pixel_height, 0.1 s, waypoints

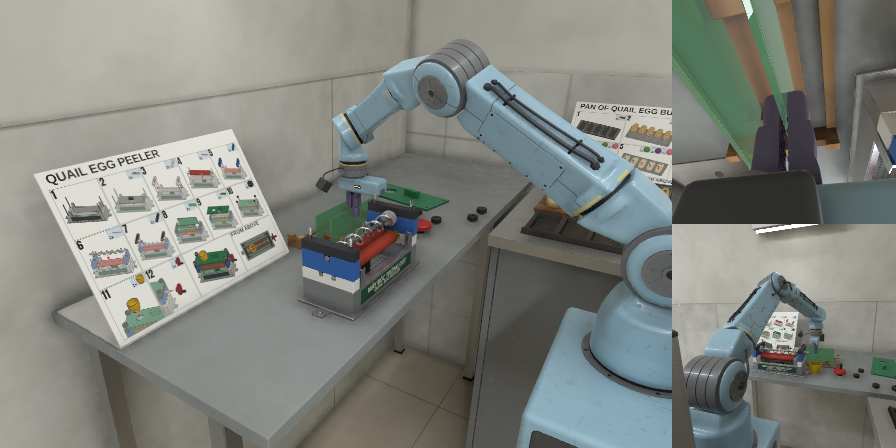R 39 402 1062, 1 100 0, 82 0 -57, 3. Base. Camera 474, 0 38 93, 100 0 0

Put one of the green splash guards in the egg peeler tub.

R352198102500500501497
